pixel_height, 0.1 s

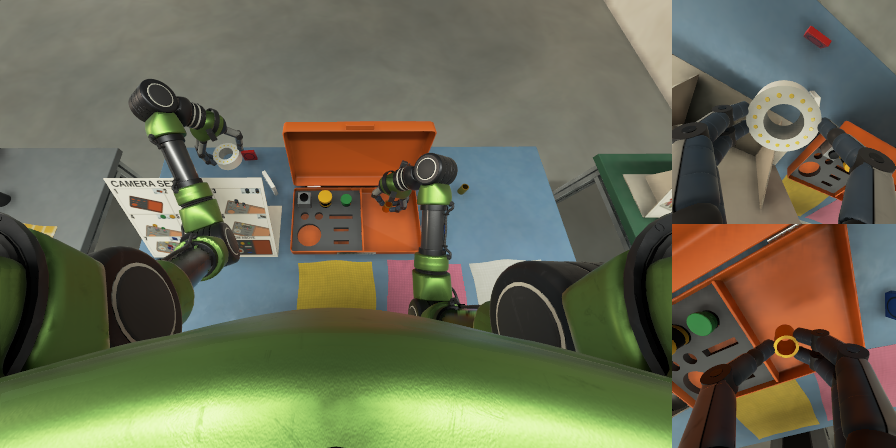R 164 729 350, 0 100 0, 95 0 -32, 18, tips 0 -17 145, 12 18 146, -12 17 146. L -338 651 485, 0 100 0, 88 0 47, 72, tips 0 45 145, 12 -44 146, -12 -44 146. Base. Head 0 69. Camera 854, 0 93 36, 100 0 0

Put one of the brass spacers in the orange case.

R365206126500492501485t500509497i500492498m500492498 L225152203500500500485t500482498i500515499m500515498 B500500500 E500499
